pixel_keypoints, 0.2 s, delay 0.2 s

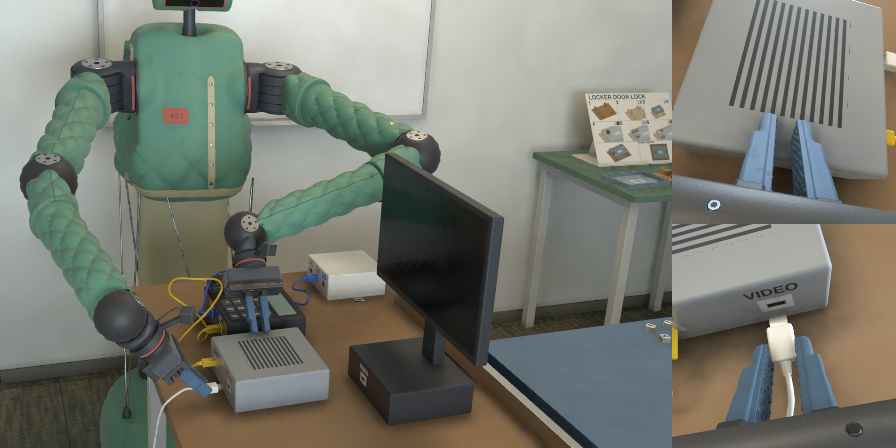R -242 292 1576, 59 65 47, 35 31 -88, 19. L -151 204 1728, 18 90 -40, -94 3 -35, 14. Base. Camera 828, 5 -95 -32

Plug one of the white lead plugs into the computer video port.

R321681500365735495368743505 L415573501415657501432655501 B500500500
